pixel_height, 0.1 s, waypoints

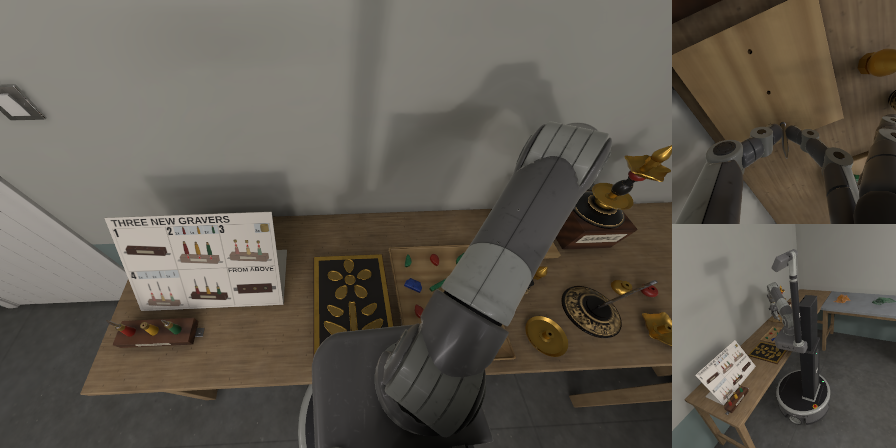R 601 781 545, -3 100 -7, -37 -8 -93, 3, tips 0 -14 176, 30 123 159, 0 12 178, -30 123 158. Base. Head -6 54. Camera 833, 0 81 58, 100 0 0

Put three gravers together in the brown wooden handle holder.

R512227051500500500497t500513494i500488509m500482491r500490508 B500500500 E496495
